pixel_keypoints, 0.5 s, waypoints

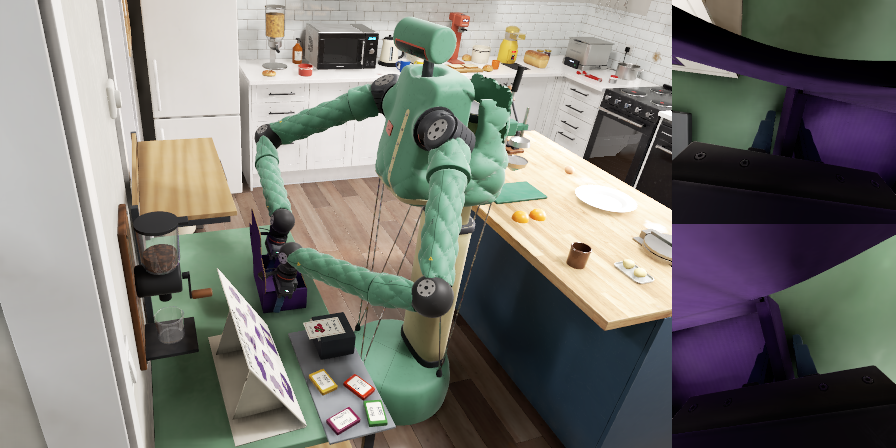R -256 166 1989, -31 85 43, -28 -51 81, 25. L -204 280 1807, -29 85 43, -26 -50 82, 25. Base. Camera 1194, 6 -86 -51

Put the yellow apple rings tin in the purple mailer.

R443486487437533486435524487 L456547473447585475449596474 B500500500
